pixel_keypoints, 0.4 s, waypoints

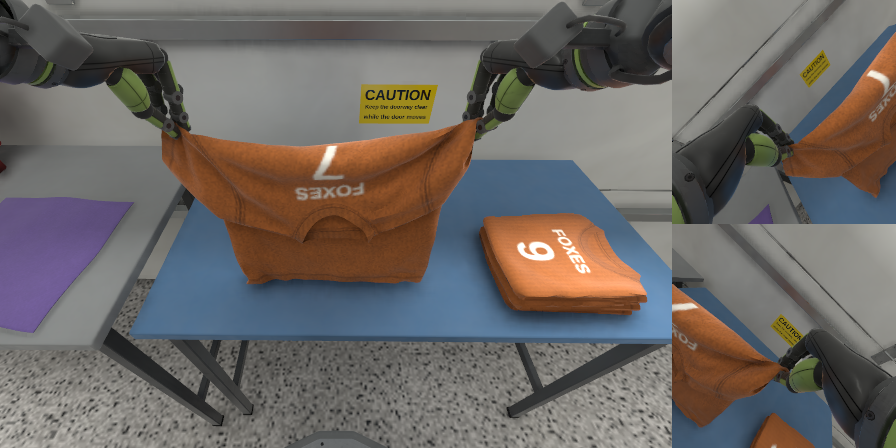R 181 -128 391, -7 47 88, -25 -86 44, 0, tips 15 38 125, 21 52 126, 7 50 126, -12 47 122, -28 49 109. L -209 -130 394, 10 48 87, -35 84 -42, 0, tips 14 -40 125, 22 -51 126, 7 -50 126, -12 -47 122, -28 -49 109. Base. Head 0 47. Camera 1269, 0 -68 -73

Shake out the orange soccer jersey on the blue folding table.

R659264717619380664614365661t506541477i497475488m498488493r500500500l500501500 L314262713360379662366365659t506459477i496525488m498511494r500500500l500499500 B500500500 E499500
